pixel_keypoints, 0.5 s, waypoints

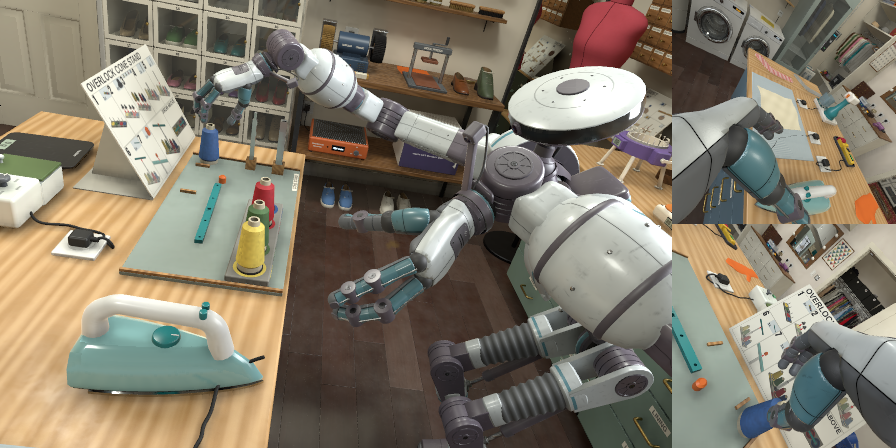R -318 -290 1310, -47 69 55, -77 -3 -63, 60, tips 22 18 153, 34 98 155, 9 98 154. L 15 46 634, -96 16 25, 7 -69 72, 119, tips 21 14 152, 30 -130 154, 6 -130 154. Base. Camera 1523, 18 -84 -51

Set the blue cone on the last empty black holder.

R392276524391335525362327522t500500500i500500500m500500500 L602530500 B500500500
